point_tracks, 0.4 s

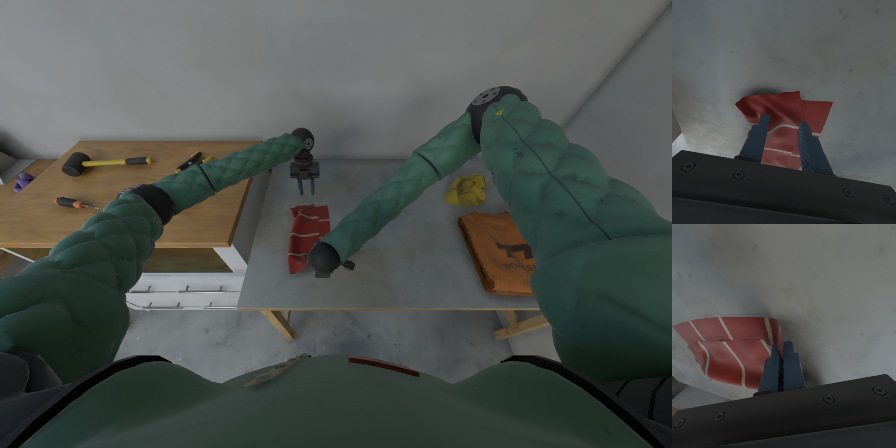R -57 132 796, -14 20 97, 0 98 -21, 3. L -119 -133 931, 1 79 61, 100 -1 0, 35. Base. Head 0 53. Camera 1553, 0 -60 -80
0: (321.6, 258.4, 0.679)
1: (319.0, 256.9, 0.798)
2: (318.9, 263.3, 0.793)
10: (303.5, 163.4, 0.857)
11: (312.9, 190.9, 0.930)
12: (299.6, 191.0, 0.931)
base: (0.000, 0.000, 0.000)
head: (0.000, 0.919)

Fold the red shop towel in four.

0: (321.1, 258.7, 0.678)
1: (318.6, 257.4, 0.796)
2: (318.5, 263.3, 0.792)
10: (302.9, 163.7, 0.856)
11: (312.3, 191.1, 0.930)
12: (299.1, 191.3, 0.930)
base: (0.000, 0.000, -0.001)
head: (-0.001, 0.919)
